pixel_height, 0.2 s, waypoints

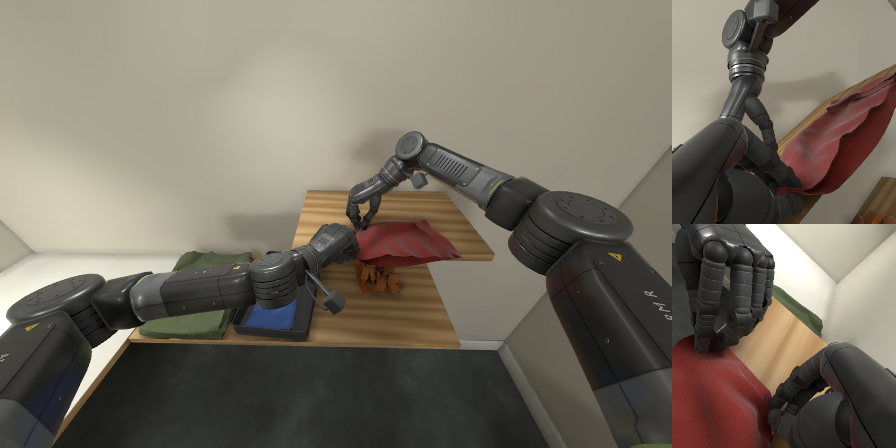R 69 354 498, -5 100 1, -100 -5 -5, 0, tips 17 45 123, 21 58 126, 4 53 124, -13 49 121, -28 51 109. L 40 365 397, 40 76 51, -47 65 -59, 1, tips 15 -37 126, 22 -52 126, 4 -53 126, -12 -47 122, -28 -53 110. Base. Head 0 35. Camera 706, 0 58 81, 100 0 0

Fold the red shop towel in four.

R360222352t500515494i499486495m500496498r500500500l500500500 L351250343500500500499t500492499i499504499m500504499r500500500l501504500 B500500500
